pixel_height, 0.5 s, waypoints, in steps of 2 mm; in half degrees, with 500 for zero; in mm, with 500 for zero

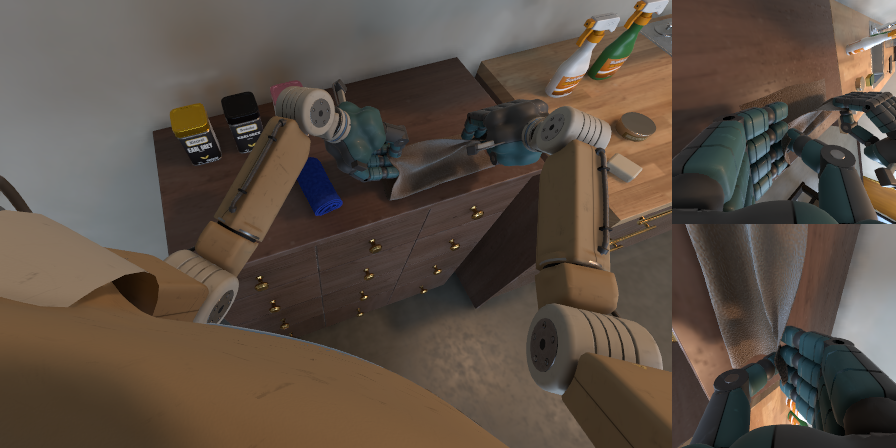R 346 586 564, -7 71 70, -25 -69 68, 0, tips 0 -12 180, 43 5 183, 14 5 183, -14 5 183, -43 5 183. L 115 587 507, 63 72 29, 76 -65 0, 0, tips 0 11 179, 43 -5 183, 14 -5 183, -14 -5 183, -43 -5 183. Camera 1613, 0 87 49, 100 0 0

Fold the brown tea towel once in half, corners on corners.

R510138535494494504500t500531482i500487494m500487494r500487494l500487494 L401157534519529507500t500472485i500513494m500513494r500513494l500513494
